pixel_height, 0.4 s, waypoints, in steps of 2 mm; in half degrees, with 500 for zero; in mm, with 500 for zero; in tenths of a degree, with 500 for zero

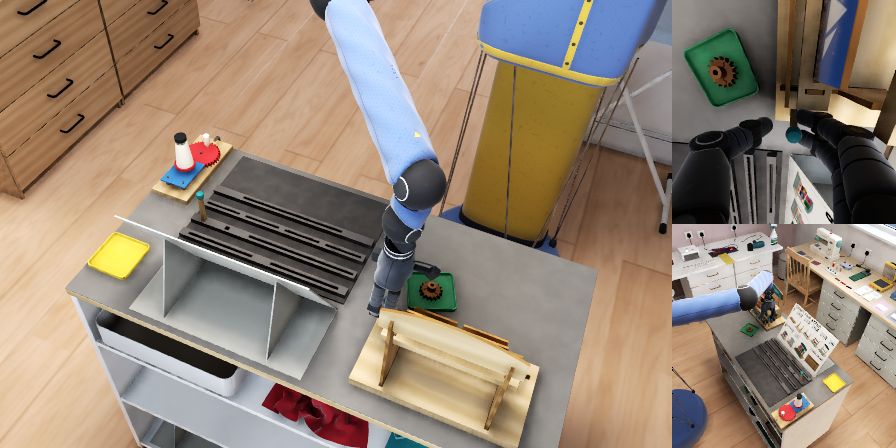R 149 1153 824, 1 100 7, -42 7 -91, 29, tips 0 -27 176, 15 23 178, -15 27 178. Base. Camera 2095, 2 74 67, 100 -3 0

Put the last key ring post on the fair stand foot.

R389296476499500501507t500497500i500505500m500501500 B500500500
